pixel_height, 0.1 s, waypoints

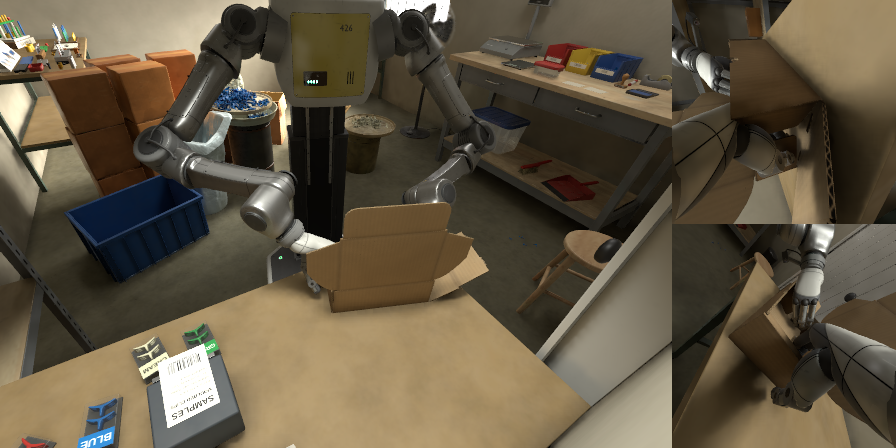R -1 585 497, 13 93 -33, 98 -7 19, 42, tips 15 26 133, 25 83 136, 6 86 135, -12 81 132. L 216 595 519, 24 57 -79, 97 -5 25, 0, tips 17 -43 133, 25 -57 135, 6 -55 134, -12 -52 130. Base. Camera 618, 2 63 78, 100 -3 0

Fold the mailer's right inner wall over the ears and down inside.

R326287031491500498493t500504499i500494499m500497500r500498500 L417285015499500500501t503475488i498515493m500504498r500502499 B500500500
